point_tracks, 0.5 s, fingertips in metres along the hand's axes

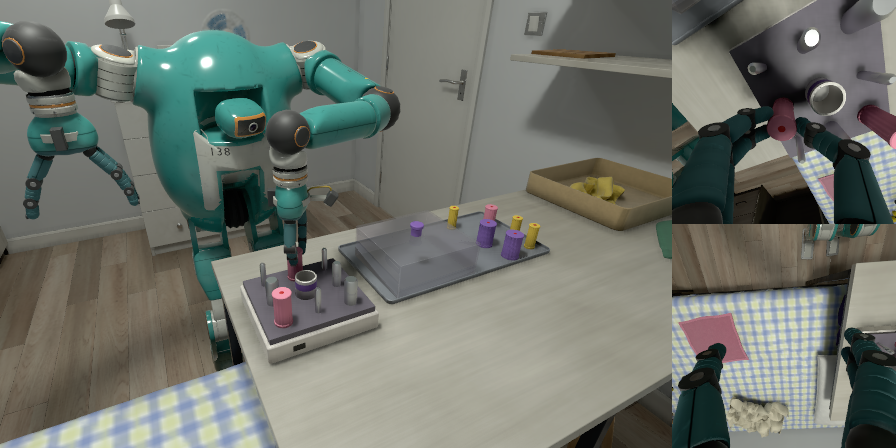R -421 -37 659, 0 89 46, 91 -19 38, 126, tips 0 -75 146, 12 74 147, -12 74 147. L -80 55 758, -1 88 48, -4 48 -88, 23, tips 0 20 145, 12 -20 146, -12 -20 146. Base. Camera 1310, 0 -89 -46
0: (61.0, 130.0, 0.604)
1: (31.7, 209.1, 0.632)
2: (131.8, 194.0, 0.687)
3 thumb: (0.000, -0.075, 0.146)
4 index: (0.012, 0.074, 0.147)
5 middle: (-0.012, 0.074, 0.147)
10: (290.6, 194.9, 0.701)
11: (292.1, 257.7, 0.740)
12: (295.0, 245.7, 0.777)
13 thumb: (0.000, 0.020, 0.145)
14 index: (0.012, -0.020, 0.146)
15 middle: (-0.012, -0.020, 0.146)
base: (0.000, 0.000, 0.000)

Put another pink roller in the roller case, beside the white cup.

0: (60.9, 129.9, 0.604)
1: (31.7, 209.0, 0.632)
2: (131.8, 194.0, 0.687)
10: (290.3, 189.0, 0.696)
11: (291.6, 253.6, 0.732)
12: (295.0, 239.7, 0.775)
13 thumb: (0.000, 0.024, 0.145)
14 index: (0.012, -0.023, 0.146)
15 middle: (-0.012, -0.024, 0.146)
